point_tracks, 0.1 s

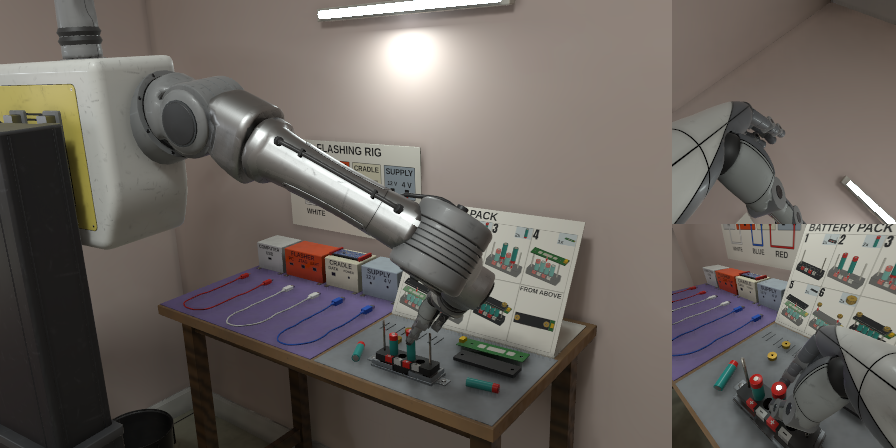R 157 228 1304, -48 79 39, 31 -27 91, 5, tips 16 35 133, 17 64 135, 7 49 68, -11 47 60. L -427 -362 1582, 91 -31 28, 41 56 -72, 104, tips 9 10 133, 25 -112 135, 7 -113 135, -11 -113 131. Base. Camera 662, -6 -96 -27
0: (443.4, 290.3, 1.257)
1: (410.4, 336.7, 1.292)
2: (412.8, 331.5, 1.315)
3: (0.016, 0.035, 0.133)
4: (0.017, 0.064, 0.135)
5: (0.007, 0.049, 0.068)
6: (-0.011, 0.047, 0.060)
10: (114.9, 89.7, 1.548)
11: (169.1, 87.6, 1.537)
12: (158.1, 68.1, 1.626)
13: (0.009, 0.010, 0.133)
14: (0.025, -0.112, 0.135)
15: (0.007, -0.113, 0.135)
16: (-0.011, -0.113, 0.131)
base: (0.000, 0.000, 0.000)

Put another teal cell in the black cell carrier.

0: (443.5, 293.1, 1.258)
1: (410.9, 338.9, 1.296)
2: (412.8, 334.7, 1.314)
3: (0.016, 0.051, 0.128)
4: (0.020, 0.048, 0.128)
5: (0.007, 0.049, 0.067)
10: (115.0, 89.7, 1.548)
11: (169.1, 87.6, 1.537)
12: (158.1, 68.1, 1.626)
